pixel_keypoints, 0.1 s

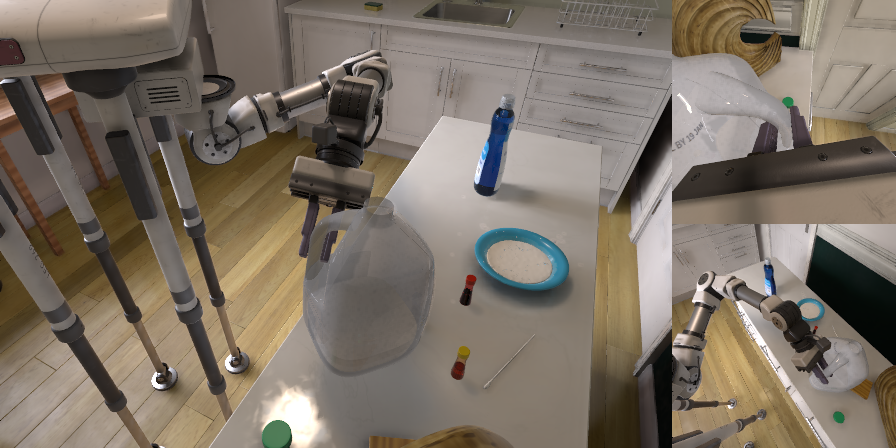R -28 36 577, -23 95 -23, -97 -23 4, 18. Camera 623, -1 -77 -63

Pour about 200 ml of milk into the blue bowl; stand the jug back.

R490456531479578530465573531
